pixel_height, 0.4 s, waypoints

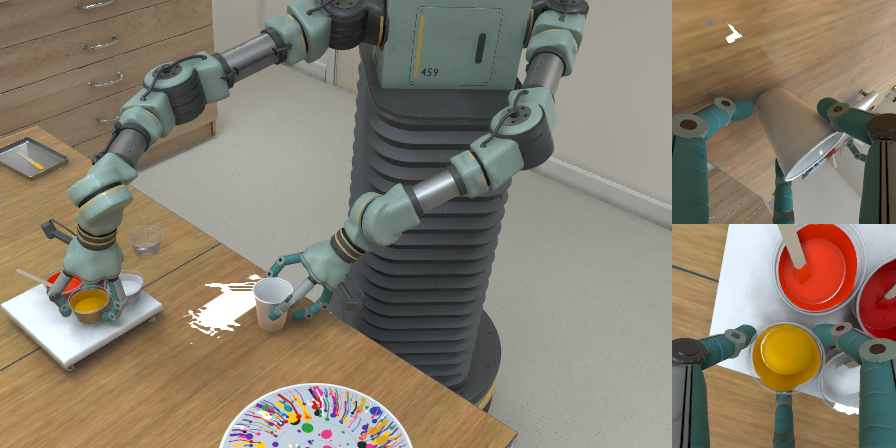R -379 861 920, -23 97 4, 78 16 60, 60, tips 0 -37 146, 33 19 146, -33 19 146. L -53 885 962, -67 73 -13, -19 -34 -92, 69, tips 0 43 147, 35 -20 147, -38 -23 147. Camera 935, 3 59 81, 100 -5 0

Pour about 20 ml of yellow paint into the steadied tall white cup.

R086285113500501500485t500504499i495496499m505497499 L281303050500500500485t500497500i501500500m502502499
